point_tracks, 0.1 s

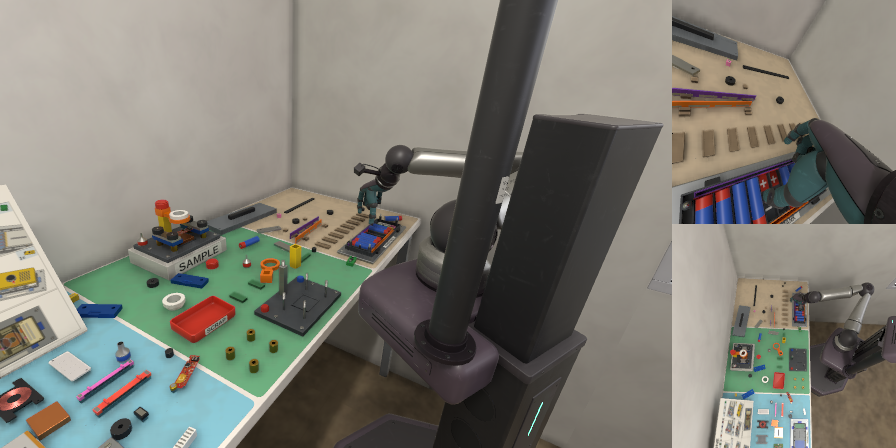R 94 -28 1088, -12 92 38, -33 -40 86, 51, tips 15 2 125, 15 91 125, 6 44 74, -10 41 65, -21 39 59. Base. Camera 487, 6 -91 -41
0: (370.6, 177.5, 1.042)
1: (369.1, 218.4, 1.058)
2: (360.2, 210.0, 1.118)
3: (0.015, 0.002, 0.125)
4: (0.015, 0.091, 0.125)
5: (0.006, 0.044, 0.074)
6: (-0.010, 0.041, 0.065)
7: (-0.021, 0.039, 0.059)
base: (0.000, 0.000, 0.000)

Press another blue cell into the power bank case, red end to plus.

0: (375.9, 176.1, 1.058)
1: (371.4, 216.2, 1.073)
2: (366.5, 207.8, 1.137)
4: (0.015, 0.092, 0.125)
6: (-0.010, 0.041, 0.066)
